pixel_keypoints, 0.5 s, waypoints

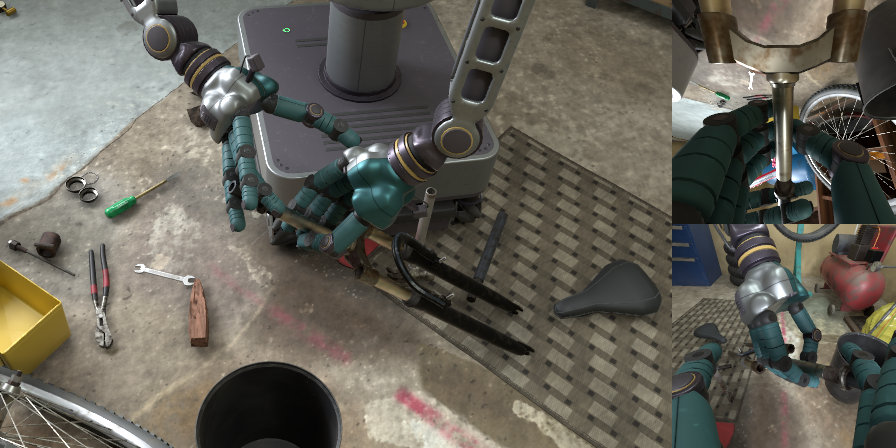R -47 -98 1291, 72 69 -8, -59 55 -59, 194, tips 0 -115 232, 37 161 210, 0 106 237, -37 161 209. L -49 16 1332, -69 48 54, 4 77 -63, 0, tips 0 15 231, 37 -6 233, 0 -7 235, -37 -5 234. Camera 1402, 7 -64 -76

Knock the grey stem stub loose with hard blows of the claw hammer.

R420341496503374502424458491t500500500i500504496m500541479r500494505 L523462501477520499477503502t500484493i500504498m500512495r500509496
